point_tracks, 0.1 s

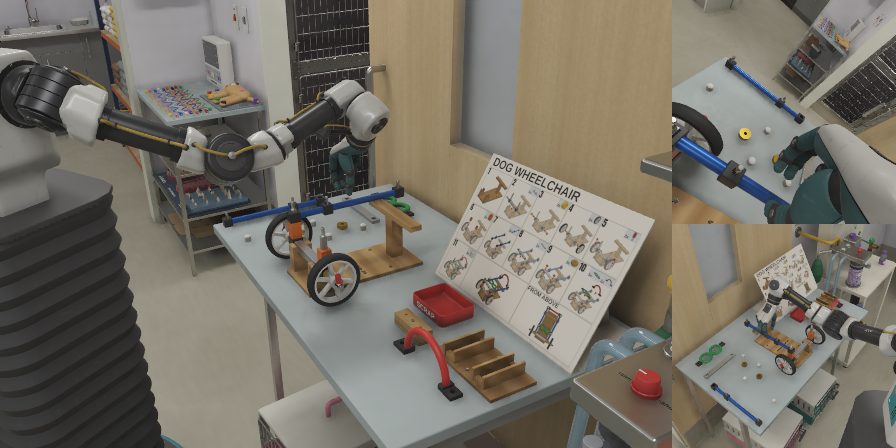R 20 -89 1515, 5 91 42, -44 -36 82, 30, tips 15 24 125, 23 69 125, 6 69 125, -10 40 66, -21 39 59. Base. Camera 734, -5 -91 -42
0: (341.2, 136.8, 1.465)
1: (348.0, 188.9, 1.495)
2: (338.6, 182.4, 1.536)
3: (0.015, 0.024, 0.125)
4: (0.023, 0.069, 0.125)
5: (0.006, 0.069, 0.125)
6: (-0.010, 0.040, 0.066)
7: (-0.021, 0.039, 0.059)
base: (0.000, 0.000, 0.000)

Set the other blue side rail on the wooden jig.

0: (339.3, 135.6, 1.466)
1: (346.1, 187.7, 1.497)
2: (336.7, 181.2, 1.537)
3: (0.015, 0.023, 0.125)
4: (0.024, 0.070, 0.125)
